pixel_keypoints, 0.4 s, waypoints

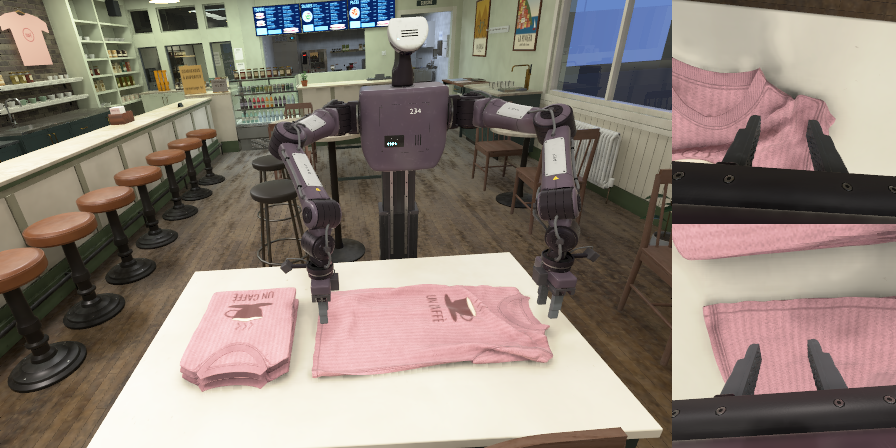R -32 237 1023, 6 91 42, -1 -42 91, 47. L 545 213 982, 6 91 42, 1 42 -91, 47. Base. Camera 752, -7 -91 -42

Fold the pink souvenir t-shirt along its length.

R483585507 L714574511712645510700620510 B500500500
